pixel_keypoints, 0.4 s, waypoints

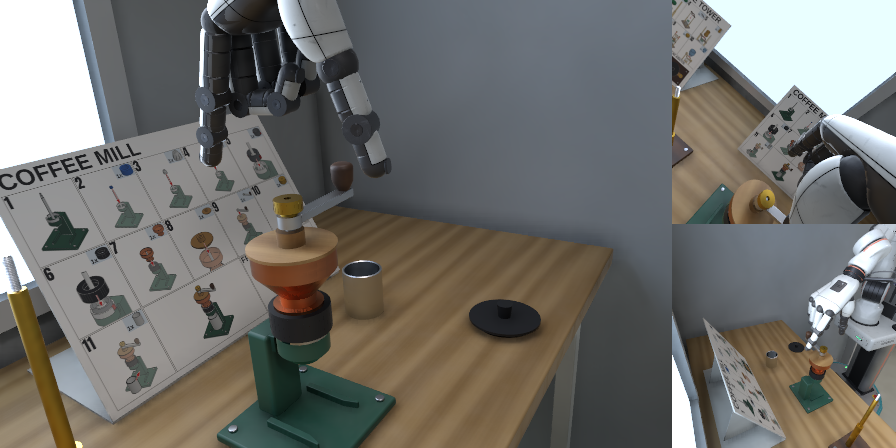R -43 -61 464, 8 93 35, -89 -10 45, 100, tips 21 -16 175, 22 149 176, 9 61 107, -14 57 93, -31 56 85. Base. Camera 1168, -8 -93 -35

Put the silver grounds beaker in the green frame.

R455169547509394549417378532t500515501i500488501m500500500r500499499l500500500
